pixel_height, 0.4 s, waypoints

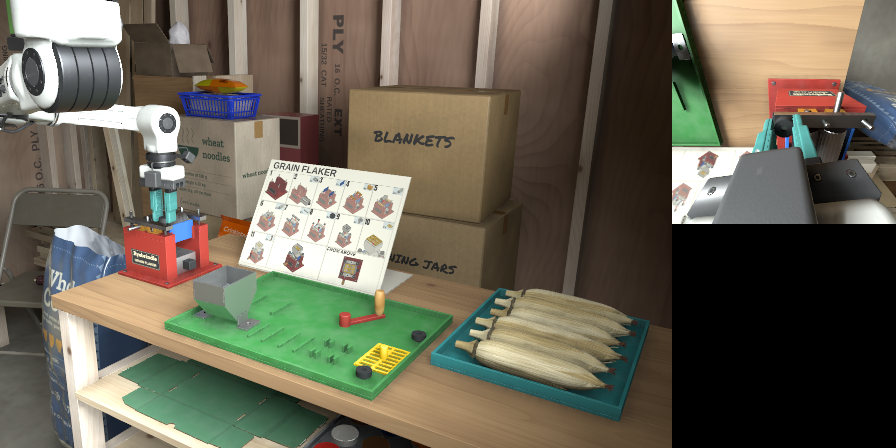R -404 378 1383, 0 100 -1, -94 0 35, 26. Base. Camera 544, 0 27 96, 100 -2 0

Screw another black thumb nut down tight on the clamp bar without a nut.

R163215166500500500510 B500500500
